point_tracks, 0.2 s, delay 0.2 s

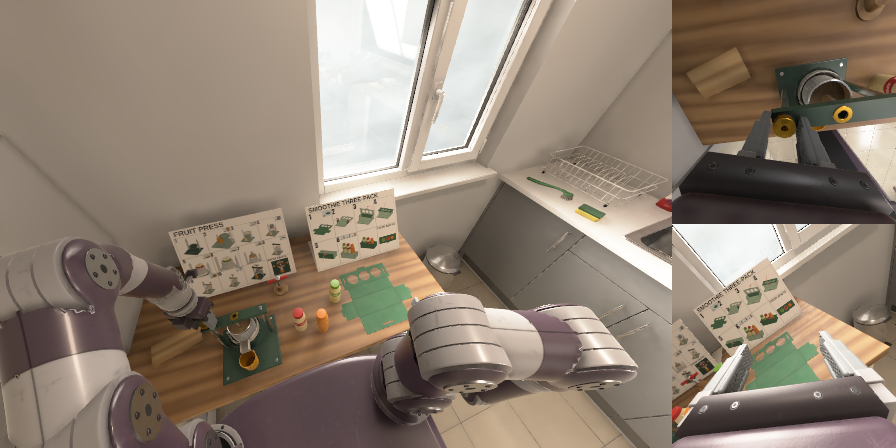R 289 249 684, -8 -47 88, 96 21 20, 94. L -385 292 656, 0 70 71, 100 0 0, 37. Base. Camera 876, 0 -71 -71
0: (450.7, 341.0, 0.579)
1: (413.1, 301.8, 0.673)
2: (445.6, 307.0, 0.696)
10: (184.2, 304.2, 0.571)
11: (213.5, 322.5, 0.656)
12: (193.9, 322.6, 0.656)
base: (0.000, 0.000, 0.000)

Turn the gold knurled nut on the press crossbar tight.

10: (184.3, 304.5, 0.570)
11: (211.1, 322.7, 0.656)
12: (196.8, 322.3, 0.657)
